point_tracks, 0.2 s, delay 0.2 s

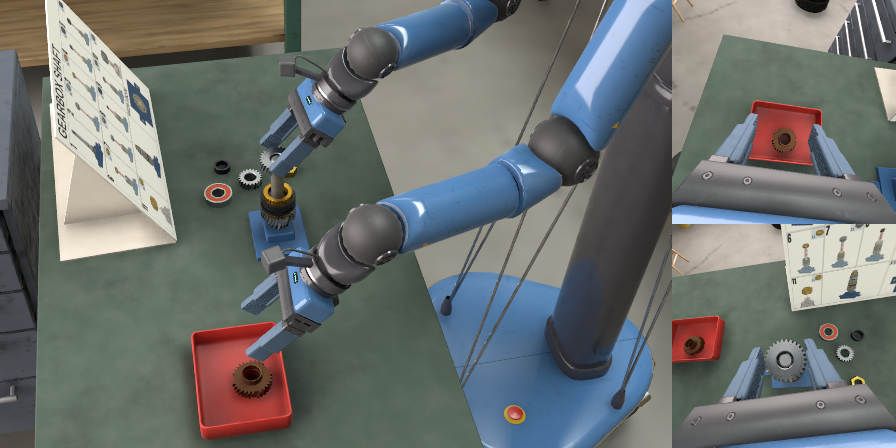R -94 -109 1443, -66 64 39, -28 -70 66, 53. L -107 140 1243, -68 57 46, -15 -72 68, 68. Base. Camera 1155, 3 -69 -72
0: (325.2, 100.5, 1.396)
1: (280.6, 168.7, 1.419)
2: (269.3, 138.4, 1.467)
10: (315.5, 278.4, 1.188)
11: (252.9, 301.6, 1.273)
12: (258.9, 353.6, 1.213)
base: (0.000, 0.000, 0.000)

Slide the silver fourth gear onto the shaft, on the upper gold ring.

0: (325.3, 122.3, 1.426)
1: (280.6, 186.5, 1.453)
2: (271.1, 160.4, 1.494)
10: (315.8, 278.4, 1.188)
11: (253.1, 301.6, 1.273)
12: (259.1, 353.6, 1.213)
